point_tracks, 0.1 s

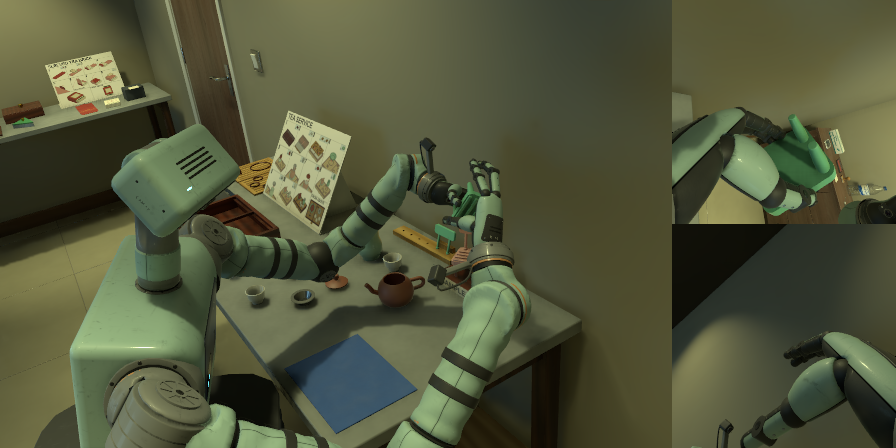R 198 -48 933, -29 -43 85, 40 -87 -30, 81, tips 13 -10 103, 18 89 104, 3 90 105. L 253 -27 1079, 5 33 -94, -93 -33 -17, 61, tips 13 -6 105, 18 -79 107, 4 -79 105. Base. Camera 802, -14 -88 -45
0: (501.5, 225.5, 0.830)
1: (446.5, 219.9, 0.948)
2: (476.1, 163.5, 0.917)
3: (0.013, -0.010, 0.103)
4: (0.018, 0.089, 0.104)
5: (0.003, 0.090, 0.105)
10: (457.8, 189.6, 1.192)
11: (454.0, 200.6, 1.072)
12: (493.6, 215.5, 1.086)
13: (0.013, -0.006, 0.105)
14: (0.018, -0.079, 0.107)
15: (0.004, -0.079, 0.105)
base: (0.000, 0.000, 0.000)

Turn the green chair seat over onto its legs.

0: (500.5, 224.6, 0.835)
1: (446.0, 219.2, 0.953)
2: (475.4, 163.1, 0.922)
10: (453.2, 190.2, 1.178)
11: (451.9, 192.1, 1.056)
12: (485.0, 206.2, 1.063)
13: (0.013, -0.026, 0.103)
14: (0.017, -0.071, 0.108)
15: (0.004, -0.067, 0.104)
